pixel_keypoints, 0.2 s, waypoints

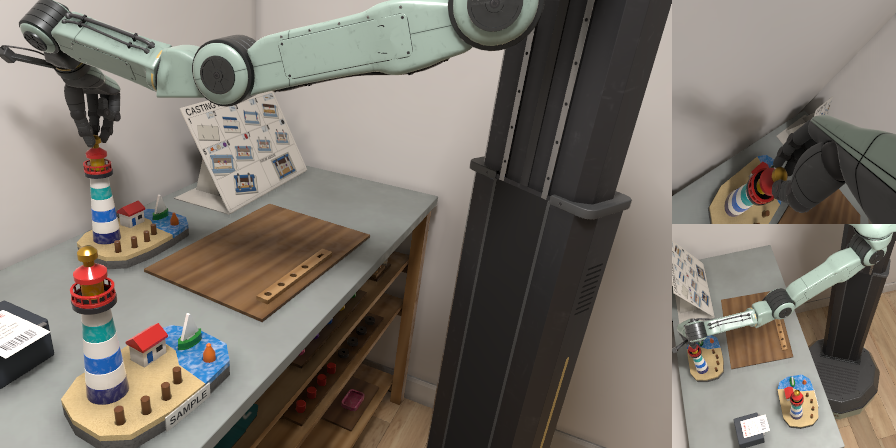R -505 -184 1154, -6 90 43, 15 -42 90, 16, tips 17 37 148, 32 72 150, 8 72 150, -13 52 67. Base. Camera 634, 6 -90 -43

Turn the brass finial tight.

R251280500254372498264362503t500500500i500500500m499500500r500500500 B500500500
